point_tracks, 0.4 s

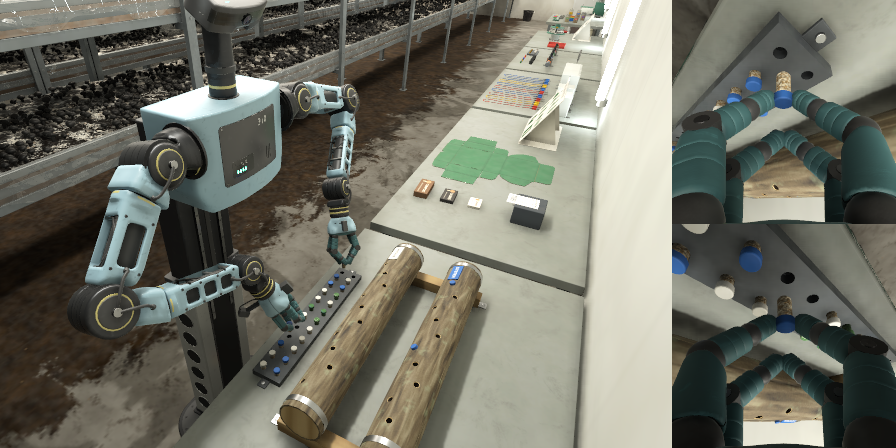R -107 246 1109, 46 65 61, -29 -53 79, 10, tips 18 -12 130, 19 15 131, -19 4 131, -19 -7 131. L 29 110 1322, 13 99 8, 96 -14 25, 10, tips 19 12 131, 19 -14 131, -19 -5 130, -19 6 130. Base. Camera 898, 3 -83 -55
0: (267.8, 292.9, 1.036)
1: (294.8, 322.8, 1.097)
2: (292.3, 314.4, 1.121)
3: (0.018, -0.012, 0.130)
4: (0.019, 0.015, 0.131)
5: (-0.019, 0.004, 0.131)
6: (-0.019, -0.007, 0.131)
10: (339.5, 220.3, 1.312)
11: (349.1, 258.1, 1.325)
12: (339.8, 259.7, 1.318)
13: (0.019, 0.012, 0.131)
14: (0.019, -0.014, 0.131)
15: (-0.019, -0.005, 0.130)
16: (-0.019, 0.006, 0.130)
base: (0.000, 0.000, 0.000)

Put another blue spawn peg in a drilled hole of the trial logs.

0: (289.5, 276.8, 0.967)
1: (320.0, 308.0, 1.026)
2: (317.8, 302.7, 1.042)
3: (0.018, -0.004, 0.128)
4: (0.019, 0.001, 0.126)
5: (-0.019, -0.009, 0.124)
6: (-0.019, 0.006, 0.125)
10: (351.4, 208.4, 1.236)
11: (364.6, 248.2, 1.234)
12: (357.9, 249.8, 1.233)
13: (0.019, 0.003, 0.128)
14: (0.019, 0.001, 0.125)
15: (-0.019, 0.005, 0.124)
16: (-0.019, -0.005, 0.124)
